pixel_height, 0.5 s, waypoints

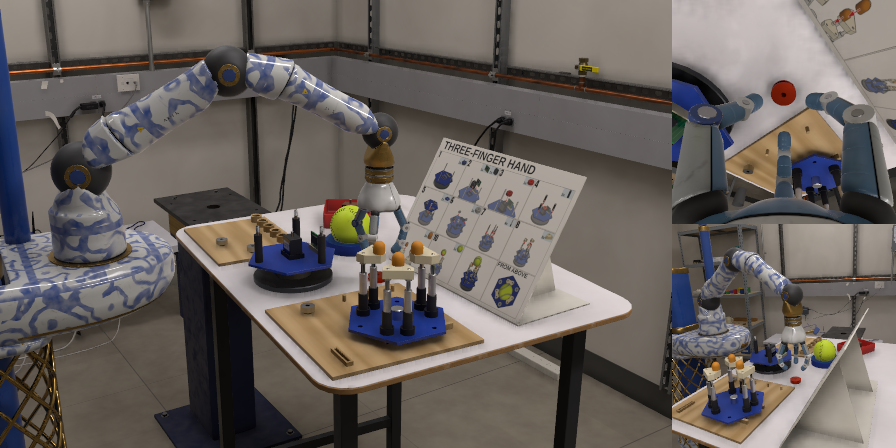R 83 580 1604, -1 100 -1, 72 0 -70, 56, tips 0 -36 146, 32 18 147, -31 19 146. Base. Camera 650, 0 31 95, 100 1 0

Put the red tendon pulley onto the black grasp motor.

R377272016500500500501t500500500i500500500m500500500 B500500500
